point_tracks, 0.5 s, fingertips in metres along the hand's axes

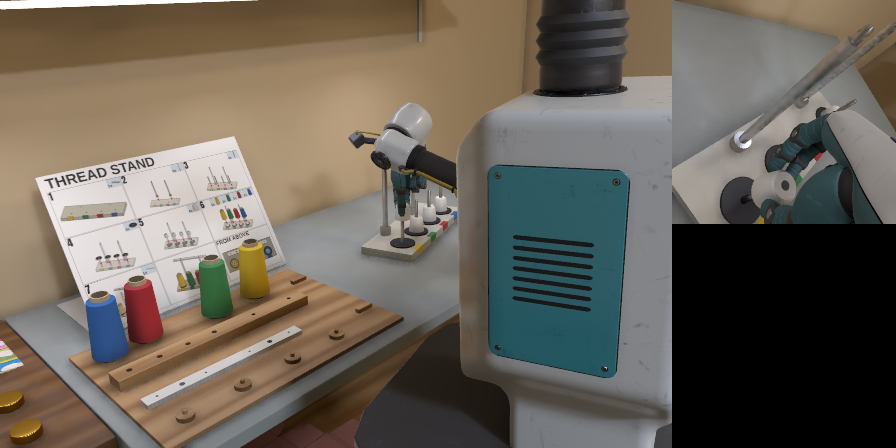R 144 -38 1312, 5 94 34, 11 -34 93, 23, tips 16 27 124, 24 65 125, 6 65 125, -10 43 56, -22 42 51. Base. Camera 523, -5 -94 -34
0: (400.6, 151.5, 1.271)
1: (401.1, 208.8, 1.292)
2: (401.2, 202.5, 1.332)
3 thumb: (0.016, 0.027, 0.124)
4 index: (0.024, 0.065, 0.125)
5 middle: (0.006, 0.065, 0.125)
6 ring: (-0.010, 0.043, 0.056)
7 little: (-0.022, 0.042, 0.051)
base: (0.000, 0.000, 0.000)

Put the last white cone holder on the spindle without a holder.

0: (401.1, 175.1, 1.289)
1: (401.6, 230.1, 1.316)
2: (401.7, 225.5, 1.343)
3 thumb: (0.016, 0.039, 0.121)
4 index: (0.023, 0.058, 0.123)
5 middle: (0.006, 0.059, 0.123)
